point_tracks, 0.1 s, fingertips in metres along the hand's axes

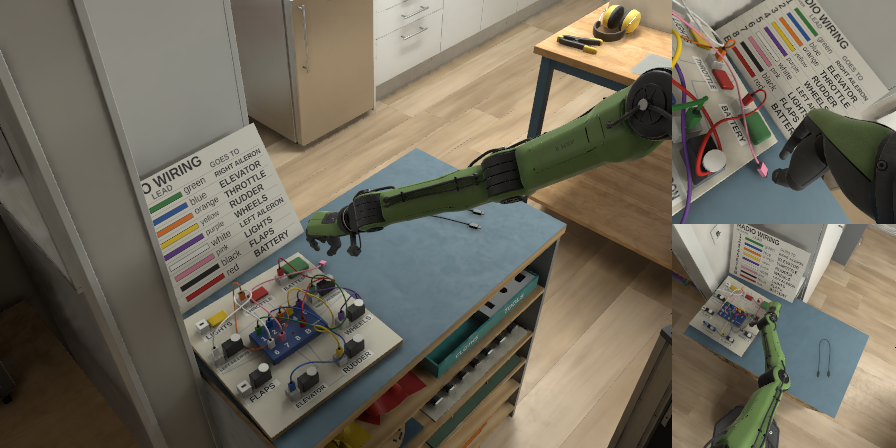R -29 59 1468, 0 56 83, -91 -35 23, 8, tips 15 30 125, 15 63 126, 6 43 74, -10 40 66. Base. Camera 1941, -4 -75 -66
0: (321.8, 219.3, 1.368)
1: (327.8, 250.2, 1.465)
2: (317.0, 246.0, 1.471)
3 thumb: (0.015, 0.030, 0.125)
4 index: (0.015, 0.063, 0.126)
5 middle: (0.006, 0.043, 0.074)
6 ring: (-0.010, 0.040, 0.066)
base: (0.000, 0.000, 0.000)

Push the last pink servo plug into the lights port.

0: (319.8, 225.8, 1.375)
1: (326.6, 256.9, 1.470)
2: (315.8, 252.9, 1.477)
